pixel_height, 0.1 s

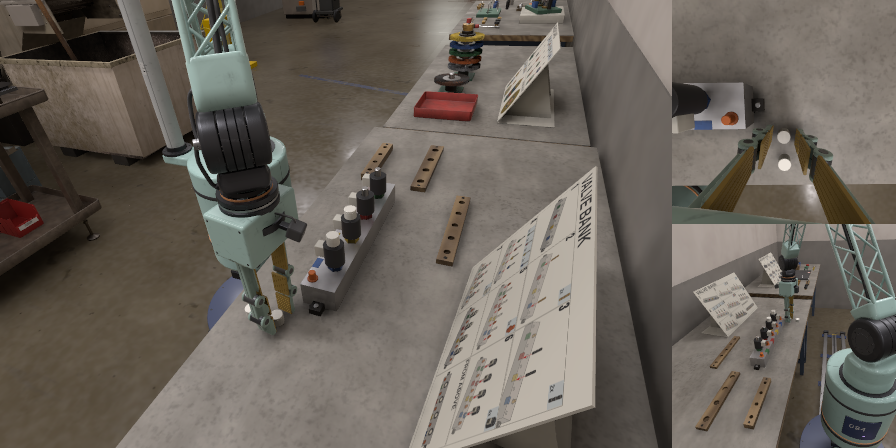R -149 552 502, 0 100 0, -52 0 -86, 44. Base. Camera 582, -4 59 81, 100 7 0

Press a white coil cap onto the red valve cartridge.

R275310029500500500500
